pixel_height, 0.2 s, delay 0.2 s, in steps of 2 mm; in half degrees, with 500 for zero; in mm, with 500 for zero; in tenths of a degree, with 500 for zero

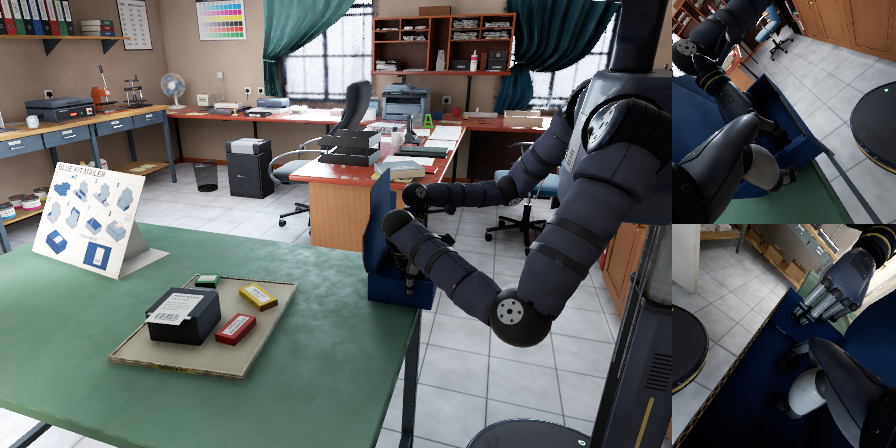R 197 588 1095, -1 100 0, -32 0 -95, 39, tips 16 21 124, 23 73 125, 6 76 125, -10 41 64, -21 39 57. L 180 548 960, -1 100 0, -40 0 -91, 32, tips 15 -23 124, 24 -70 125, 6 -70 126, -10 -41 66, -21 -39 59. Base. Camera 1425, -1 37 93, 100 1 0

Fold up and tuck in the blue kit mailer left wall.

R409276413500500499510t500494501i501505501m500503501r500500500l500500501 L410294425469506513495t500496500i499500500m500502499r500500500l500500500 B500500500
